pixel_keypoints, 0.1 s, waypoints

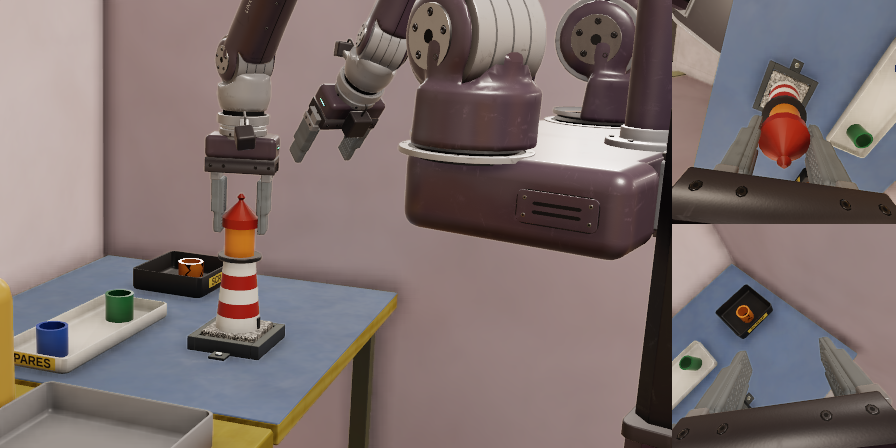R -21 -114 1500, -39 61 69, 84 -7 54, 78. L -132 -1 1344, -5 98 22, -100 -6 6, 49. Base. Camera 467, 5 -98 -21

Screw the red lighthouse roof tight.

R517307500458390500513387500 L408370499388493509422503490 B500500500
